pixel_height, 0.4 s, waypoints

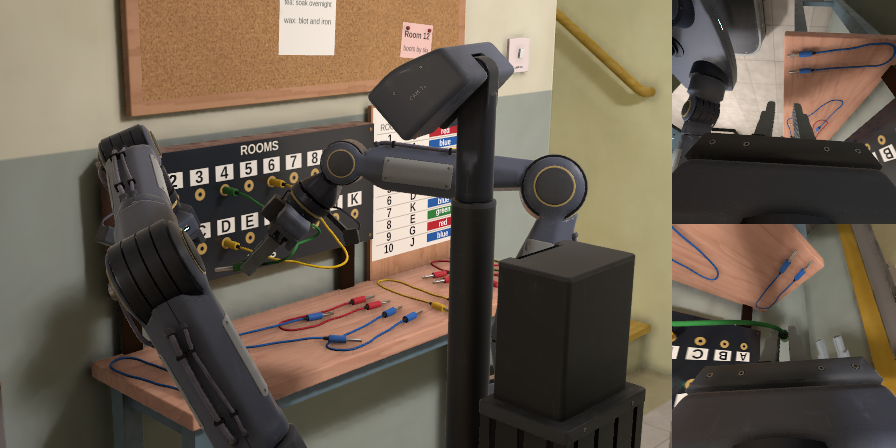R -136 421 1447, -67 74 4, -2 3 -100, 12. L -213 425 1364, 33 91 25, -65 2 76, 25. Base. Camera 630, 0 24 97, 100 0 0

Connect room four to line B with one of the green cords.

R252260213501532507488 L180299189496466504500 B500500500
